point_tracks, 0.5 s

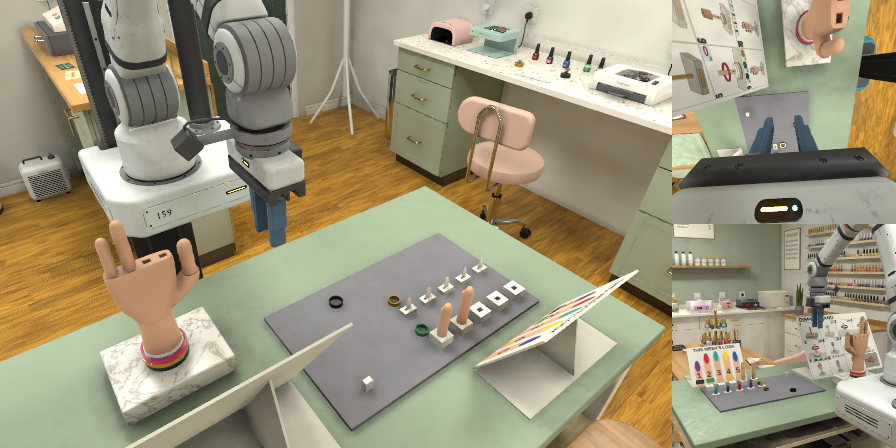R -88 7 610, -2 81 58, -58 -48 65, 30. Base. Camera 1478, 0 -81 -58
0: (262.1, 145.8, 0.540)
1: (278.3, 237.6, 0.594)
2: (260.0, 219.3, 0.626)
base: (0.000, 0.000, 0.000)

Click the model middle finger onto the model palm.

0: (357.3, 174.5, 0.586)
1: (364.9, 257.2, 0.640)
2: (343.7, 239.3, 0.672)
